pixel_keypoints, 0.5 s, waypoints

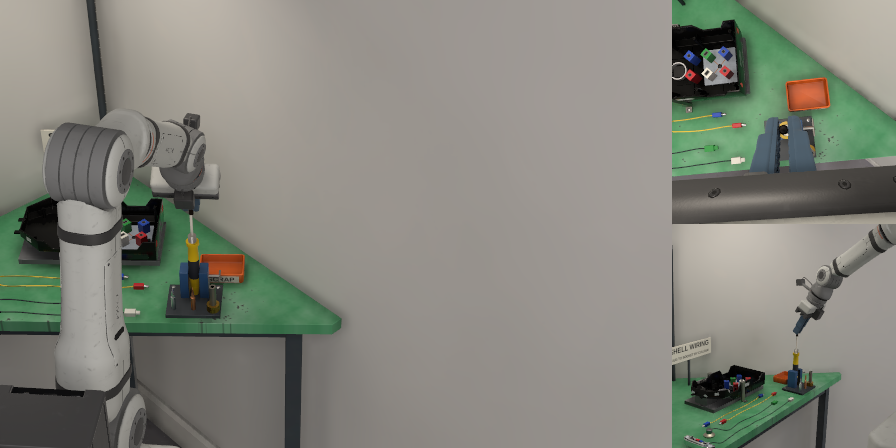R -254 -36 1960, -4 38 92, 100 4 2, 7. Camera 1409, 3 -79 -62

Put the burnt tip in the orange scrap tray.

R361367529368431522378436518
